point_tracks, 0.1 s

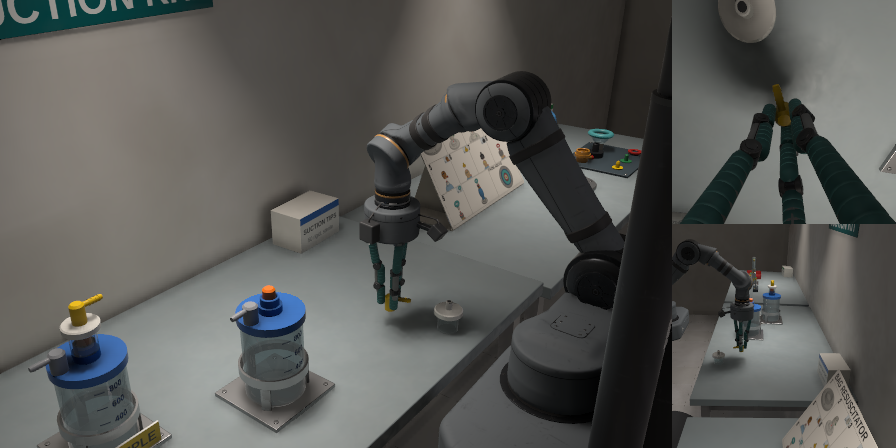R 104 141 1296, 2 91 42, 26 41 -88, 20. Camera 740, -2 -91 -42
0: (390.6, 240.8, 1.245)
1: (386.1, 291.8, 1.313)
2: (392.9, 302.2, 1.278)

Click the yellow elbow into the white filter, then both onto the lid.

0: (416.3, 229.0, 1.228)
1: (412.1, 284.2, 1.287)
2: (417.1, 289.0, 1.270)
